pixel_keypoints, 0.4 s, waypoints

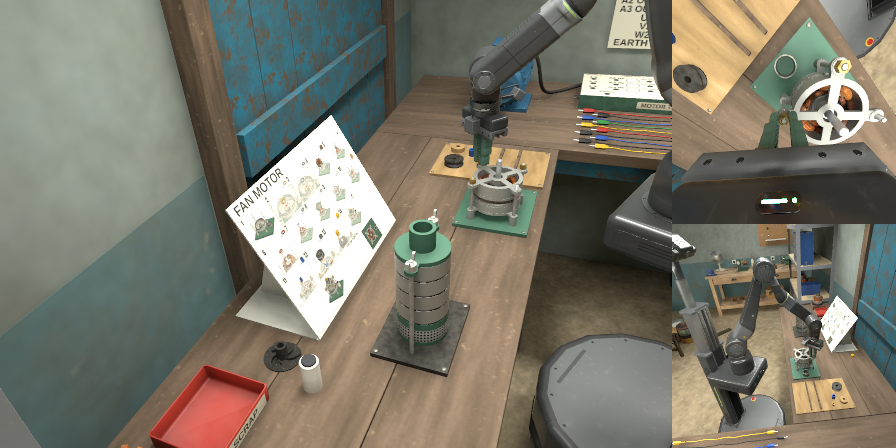R 353 -159 1268, 9 83 55, 43 47 -77, 14. Base. Camera 726, -9 -83 -56

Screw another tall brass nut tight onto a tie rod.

R646331500637395505650407495 B500500500
